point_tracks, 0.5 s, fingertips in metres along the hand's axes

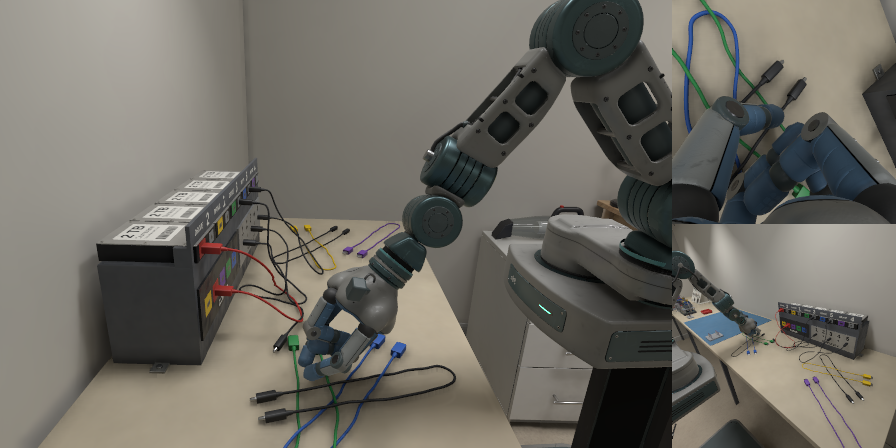R -35 196 593, -63 77 5, -31 -32 89, 8, tips 0 -13 157, -23 0 95, 0 13 158, 16 0 125. Base. Camera 434, 3 -94 -33
0: (364.7, 297.0, 0.586)
1: (313.1, 367.9, 0.580)
2: (307.9, 355.8, 0.605)
3 thumb: (0.000, -0.013, 0.157)
4 index: (-0.023, 0.000, 0.095)
5 middle: (0.000, 0.013, 0.158)
6 ring: (0.016, 0.000, 0.125)
base: (0.000, 0.000, 0.000)

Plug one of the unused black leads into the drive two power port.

0: (337.1, 324.2, 0.590)
1: (284.9, 394.1, 0.585)
2: (281.6, 381.1, 0.610)
4 index: (-0.024, 0.000, 0.098)
5 middle: (0.000, 0.013, 0.157)
6 ring: (0.020, 0.000, 0.120)
